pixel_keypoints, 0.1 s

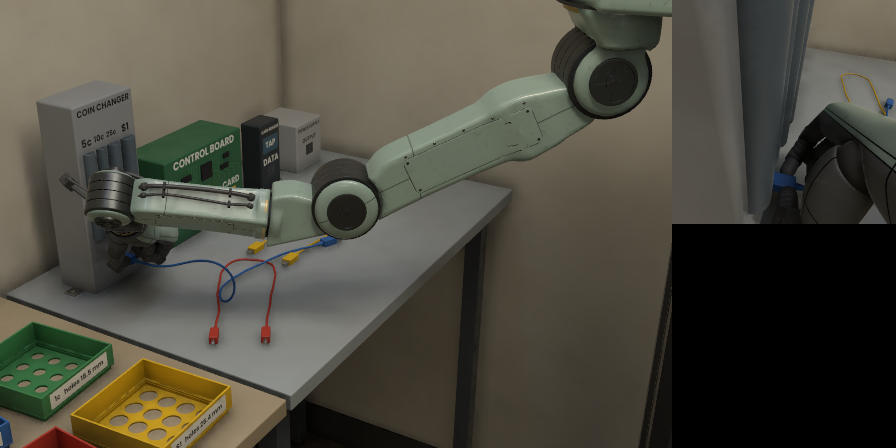R -355 65 1616, -38 68 63, 60 -34 73, 2, tips 17 41 128, 24 70 133, 8 55 76, -14 52 67. Camera 782, 0 -91 -42

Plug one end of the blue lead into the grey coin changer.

R311483500290557501298552499t499500500i499500500m500500500r500500500
